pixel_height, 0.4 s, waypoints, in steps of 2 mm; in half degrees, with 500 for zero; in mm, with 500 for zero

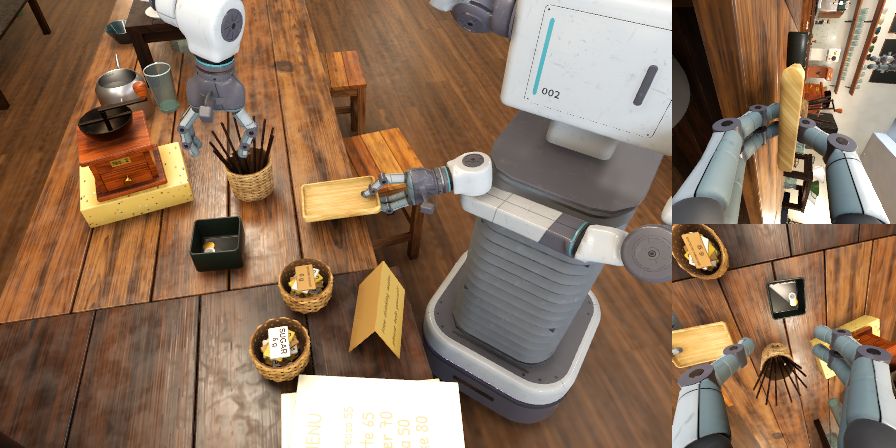R -228 526 696, -17 99 0, -99 -17 -1, 65, tips 0 -42 146, 12 40 147, -12 40 147. L 46 746 791, -98 18 -9, -18 -98 -1, 0, tips 0 9 145, 12 -8 146, -12 -8 146. Camera 1592, -3 72 69, 100 4 0

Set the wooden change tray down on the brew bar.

R218146533499500500501t500500500i500500500m500500500 L371204404500498503500t500481490i500520489m500520490
